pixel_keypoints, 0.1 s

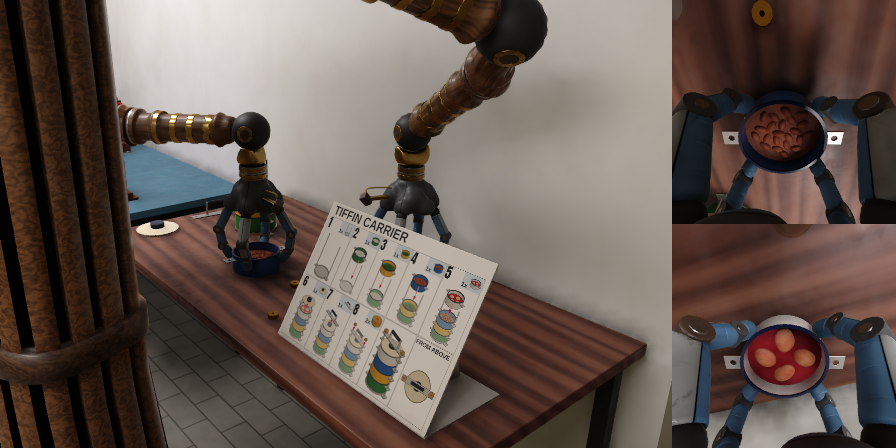R 164 68 1422, 0 94 34, 39 -31 87, 102, tips 0 -59 178, 61 0 179, 0 62 179, -61 0 178. L -184 67 1420, -1 94 34, -18 33 -93, 102, tips 0 60 178, 62 0 178, 0 -62 179, -60 0 178. Base. Camera 581, 0 -94 -34

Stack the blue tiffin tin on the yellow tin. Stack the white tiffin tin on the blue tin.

R572467499563553504576529495t500530490i455500484m500454483r544500484 L418466499412554504426528494t500470490i455500484m501546483r543500484
